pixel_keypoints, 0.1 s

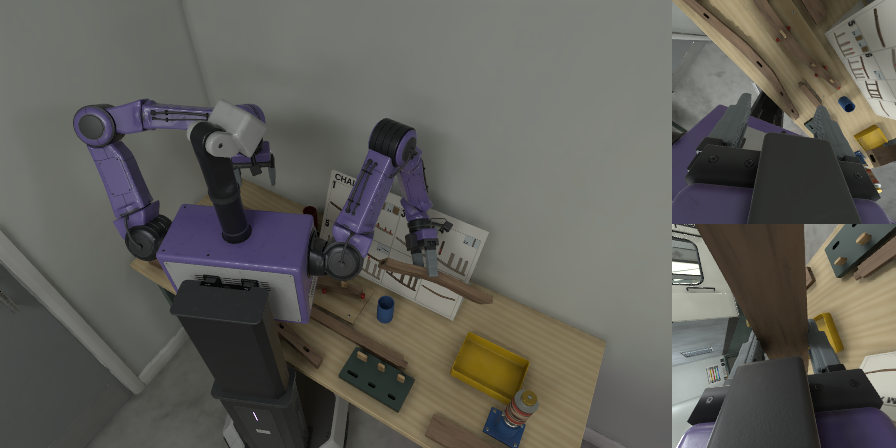R 258 141 1268, 11 98 -18, -38 21 90, 54. L -218 -120 1214, -2 58 81, 100 -6 7, 80. Base. Camera 1381, -3 -65 -76

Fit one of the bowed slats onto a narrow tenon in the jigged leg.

R557500519569557522555562508 L432393511454437510418441511 B500500500
